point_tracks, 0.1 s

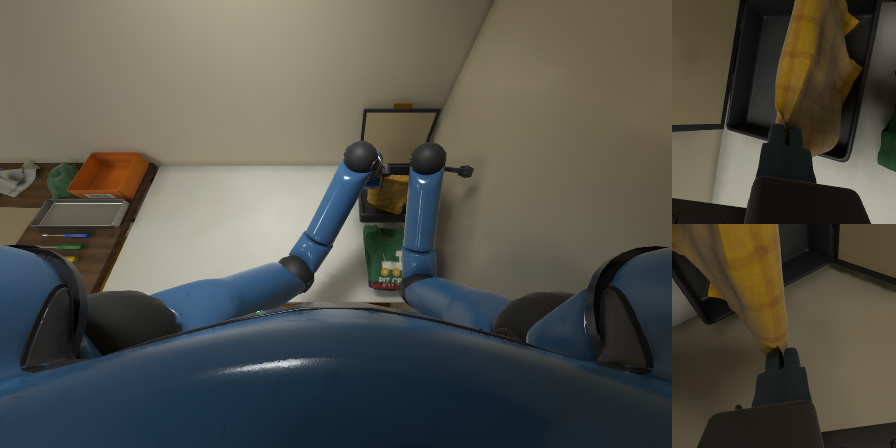R 298 -147 710, 41 0 91, 0 -100 0, 2. L 136 -146 710, 36 0 93, 0 100 0, 3. Base. Head 0 63. Camera 796, 0 -45 -89
0: (428.0, 168.5, 0.601)
1: (429.0, 180.3, 0.710)
2: (429.0, 173.2, 0.710)
10: (369.9, 168.2, 0.598)
11: (377.8, 180.4, 0.710)
12: (377.8, 173.3, 0.710)
base: (0.000, 0.000, 0.000)
head: (0.003, 1.098)

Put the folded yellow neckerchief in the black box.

0: (426.8, 173.6, 0.609)
1: (428.0, 184.8, 0.718)
2: (428.0, 178.3, 0.718)
10: (369.4, 173.2, 0.606)
11: (377.4, 184.7, 0.718)
12: (377.4, 178.5, 0.718)
